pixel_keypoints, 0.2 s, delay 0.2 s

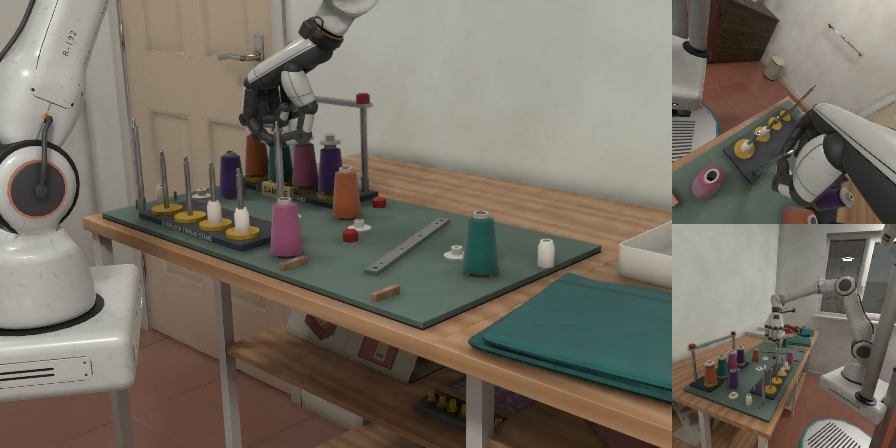R -95 -130 1526, 3 96 27, -88 -11 47, 0, tips 24 50 154, 26 81 156, 9 62 104, -14 57 93, -30 56 84. Base. Camera 466, -3 -96 -28

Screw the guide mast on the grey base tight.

R441278498445386497443384499t501508497i501493497m500500492r500500493l501501494 B500500500
